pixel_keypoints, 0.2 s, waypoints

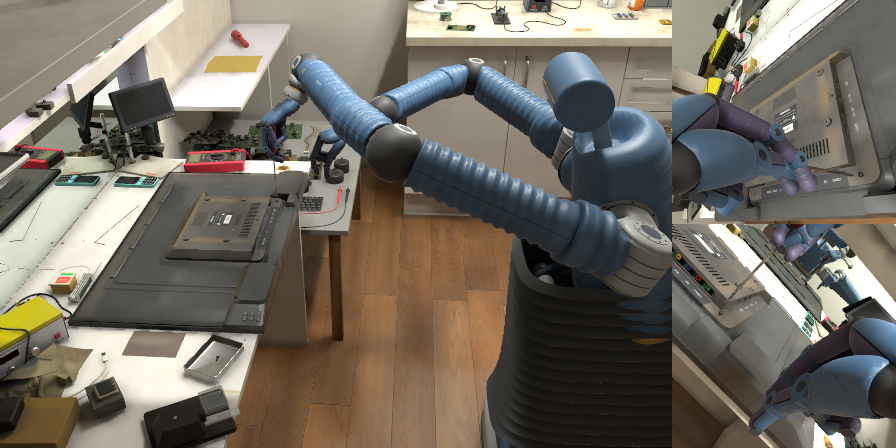R -36 -148 1913, -32 82 48, -95 -25 -20, 3, tips 16 28 144, 15 57 142, 6 35 83, -9 31 70. L -142 -179 1785, 11 92 37, 92 -24 31, 0, tips 17 -55 142, 24 -37 140, 5 -46 143, -9 -36 58. Camera 952, -3 -85 -52

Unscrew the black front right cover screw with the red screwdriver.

R500365500492422501481418500t499498500i500500500m500500500r500500499 L443332496450399493442400497t504479492i494510495m500521488r500500501
